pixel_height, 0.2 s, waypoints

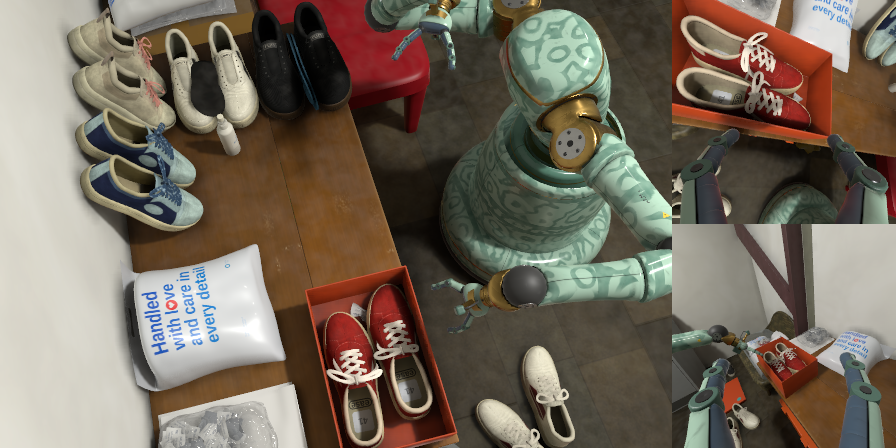R 107 819 667, -31 14 -94, -94 10 33, 83, tips 0 -50 96, 0 49 97. L 139 1042 296, -64 77 3, -32 -29 90, 69, tips 0 40 97, 0 -40 97. Camera 1250, -5 91 41, 100 5 0

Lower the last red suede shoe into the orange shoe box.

R423059431 L447302217500500500501t500500500i500500500
